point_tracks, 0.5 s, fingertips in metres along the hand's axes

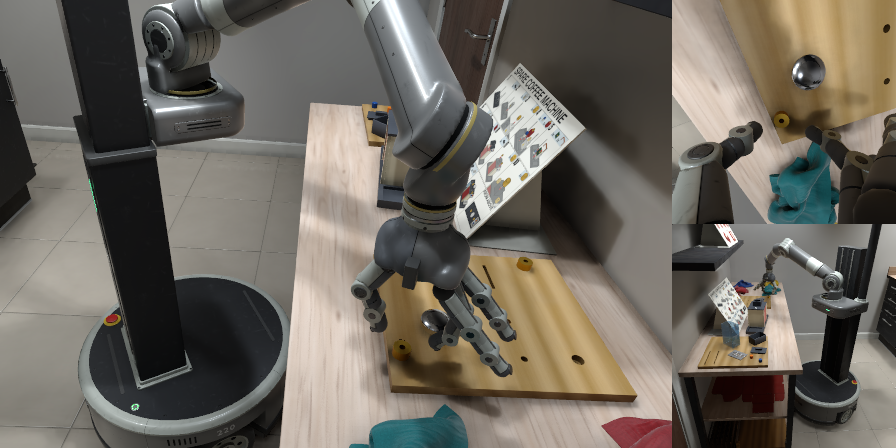R 99 141 631, -4 84 54, 93 23 -29, 58, tips 0 -41 176, 30 125 156, 0 40 178, -30 123 158. Base. Camera 1329, 8 -83 -55
0: (419.3, 255.9, 0.566)
1: (380.0, 318.3, 0.642)
2: (435.8, 334.9, 0.620)
3 thumb: (0.000, -0.041, 0.176)
4 index: (0.030, 0.125, 0.156)
5 middle: (0.000, 0.040, 0.178)
6 ring: (-0.030, 0.123, 0.158)
base: (0.000, 0.000, 0.000)

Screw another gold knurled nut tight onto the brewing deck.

0: (417.5, 260.4, 0.570)
1: (382.3, 323.2, 0.645)
2: (430.5, 337.7, 0.625)
3 thumb: (0.000, -0.033, 0.176)
4 index: (0.030, 0.126, 0.157)
5 middle: (0.000, 0.032, 0.178)
6 ring: (-0.030, 0.125, 0.157)
